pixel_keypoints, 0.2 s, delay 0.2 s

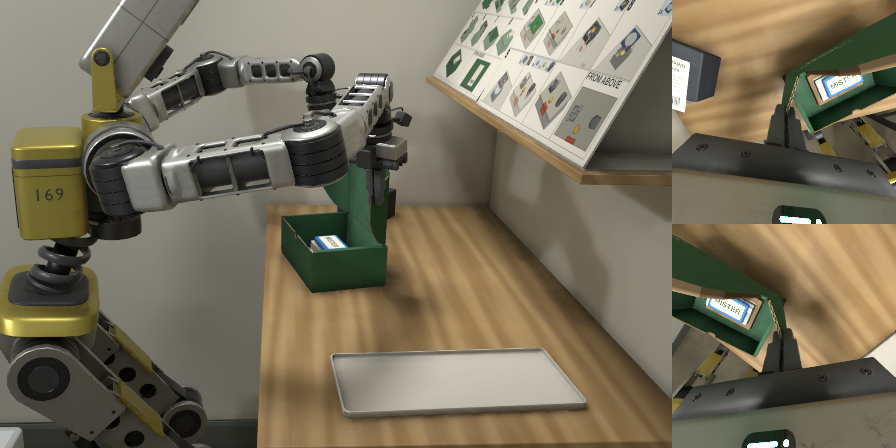R 76 -50 1378, 5 89 46, 87 19 -46, 2. L -13 -138 1630, 13 96 25, -39 28 -88, 2. Base. Camera 1356, 3 -95 -31

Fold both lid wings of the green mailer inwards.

R524367515528454511533457509 L483331482491412489491409486 B500500500
